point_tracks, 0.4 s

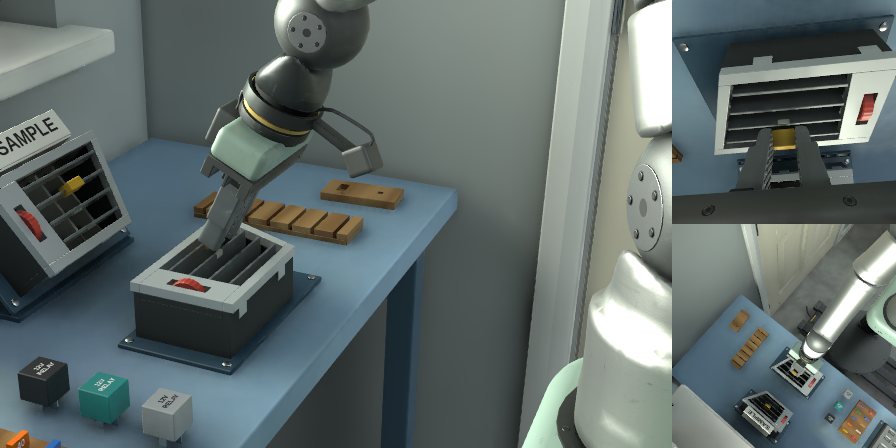R -105 4 982, -42 75 51, -39 36 -85, 19. Base. Camera 487, 2 -91 -41
0: (271.5, 122.6, 0.920)
1: (230.2, 219.8, 0.998)
2: (209.8, 235.6, 0.965)
base: (0.000, 0.000, 0.000)

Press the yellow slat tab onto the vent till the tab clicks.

0: (273.0, 127.3, 0.922)
1: (226.5, 227.9, 0.991)
2: (216.2, 236.1, 0.974)
